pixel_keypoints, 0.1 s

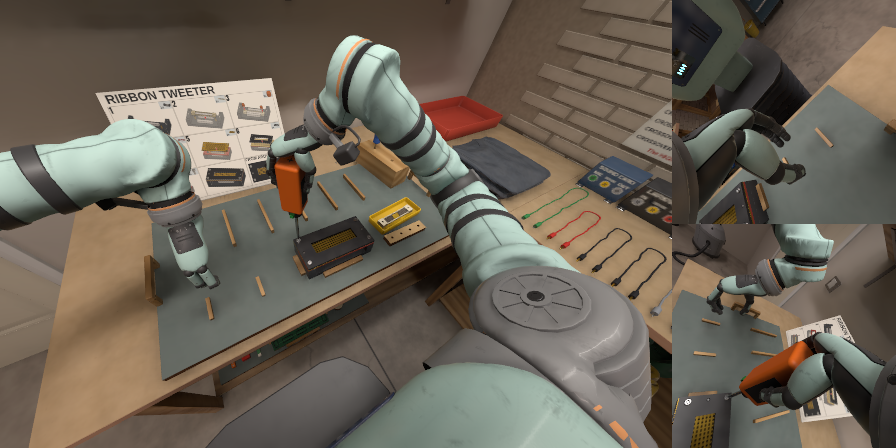R -80 -72 404, -9 62 78, -98 -21 6, 36, tips 16 12 104, 17 61 105, 3 61 105. L -238 79 405, -19 45 87, -48 -82 32, 37, tips 13 -15 104, 18 -64 105, 3 -65 106. Base. Camera 515, 7 -64 -77

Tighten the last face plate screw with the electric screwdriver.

R449344506466445505444438503t500529492i500482495m500490497 L340526500t500501501 B500500500
